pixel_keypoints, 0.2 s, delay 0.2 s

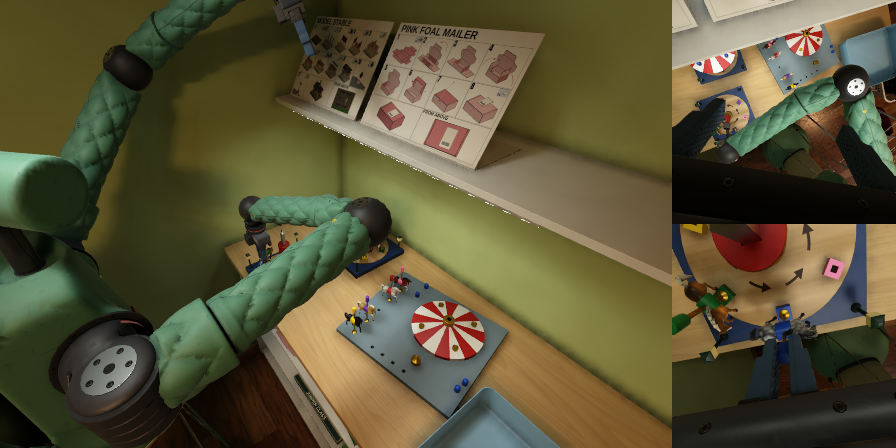R -273 118 1273, 4 82 58, 59 45 -67, 11. L -63 -421 833, 37 82 43, 5 44 -89, 110. Base. Camera 968, -4 -82 -58

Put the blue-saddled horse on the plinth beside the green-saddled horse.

R420507500423541505429551495 L452159500
